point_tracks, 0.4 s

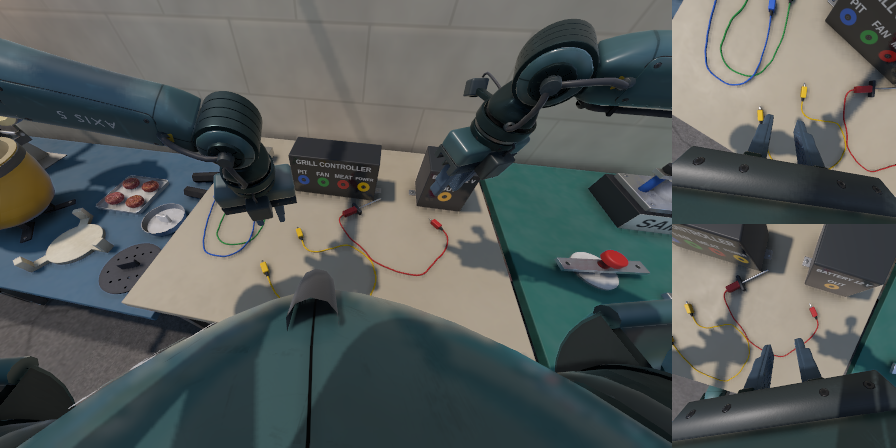R 207 -72 418, -8 44 90, 94 -25 21, 30. L -127 -14 433, -6 41 91, 97 -19 15, 30. Base. Head -4 52. Camera 488, 0 -62 -79
0: (490.9, 133.3, 0.311)
1: (434.2, 187.5, 0.413)
2: (457.0, 181.6, 0.423)
10: (252.3, 179.2, 0.324)
11: (282.4, 213.6, 0.437)
12: (256.3, 218.2, 0.429)
base: (0.000, 0.000, 0.000)
head: (-0.074, 0.904)

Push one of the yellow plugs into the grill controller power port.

0: (485.5, 171.4, 0.398)
1: (436.4, 205.4, 0.501)
2: (453.5, 198.6, 0.515)
10: (286.6, 201.0, 0.407)
11: (302.1, 219.7, 0.524)
12: (281.0, 224.9, 0.515)
